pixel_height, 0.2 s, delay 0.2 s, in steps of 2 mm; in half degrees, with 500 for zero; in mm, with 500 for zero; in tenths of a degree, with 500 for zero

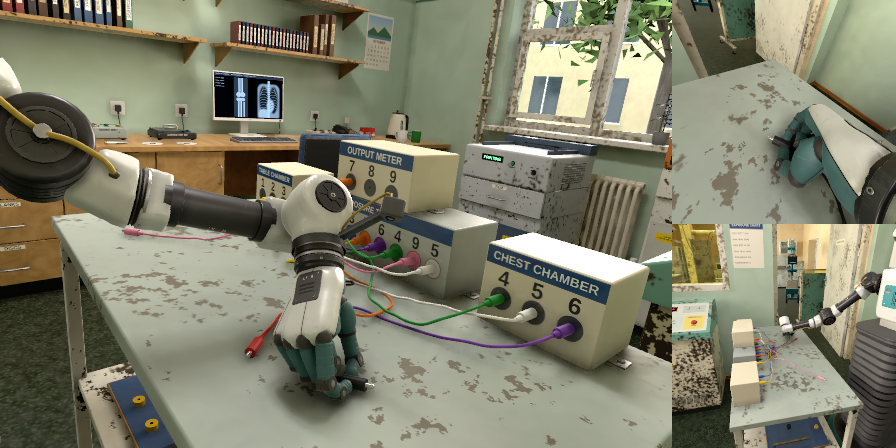R 40 312 435, 41 90 -17, -38 0 -92, 0, tips 17 36 105, 19 57 108, 7 44 67, -10 40 59, -21 40 54. Base. Camera 1109, 2 27 96, 100 -8 0

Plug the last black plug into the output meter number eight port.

R350371410501499499499t504522486i505478484m500500497r500501499l500501498 B500500500
